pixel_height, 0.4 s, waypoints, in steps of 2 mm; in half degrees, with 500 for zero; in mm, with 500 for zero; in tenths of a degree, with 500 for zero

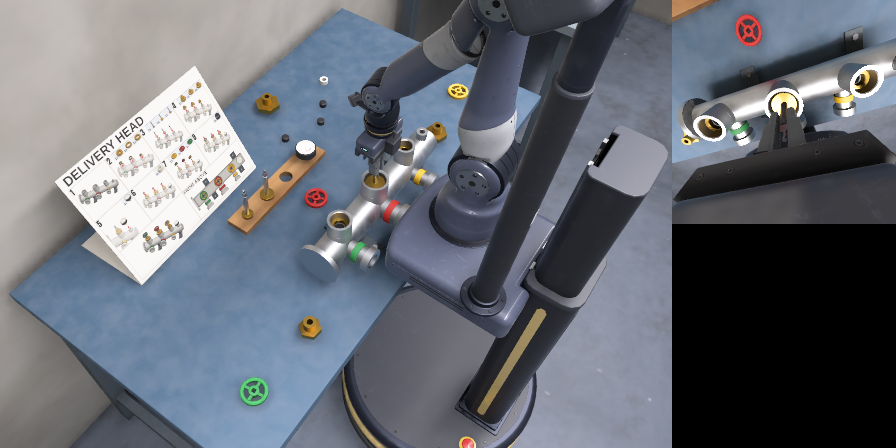R 107 1038 903, 1 100 1, 59 -1 81, 11. Base. Camera 2026, 1 81 58, 100 -2 0

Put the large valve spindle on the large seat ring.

R376165494500500500521 B500500500
